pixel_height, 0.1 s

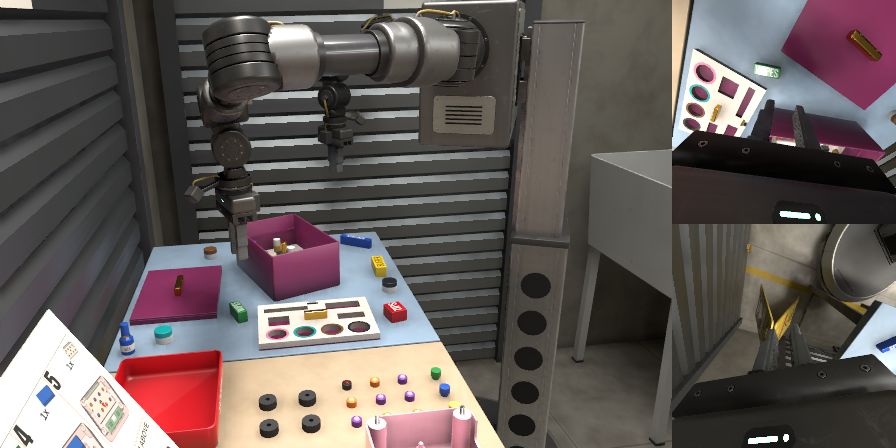R -10 421 1697, 0 100 0, 63 0 -78, 19. L -200 429 1073, 0 100 0, -45 0 89, 27. Base. Camera 553, -1 33 94, 100 2 0

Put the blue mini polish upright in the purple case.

R335167132500500500500 L223256120500461500500 B500500500
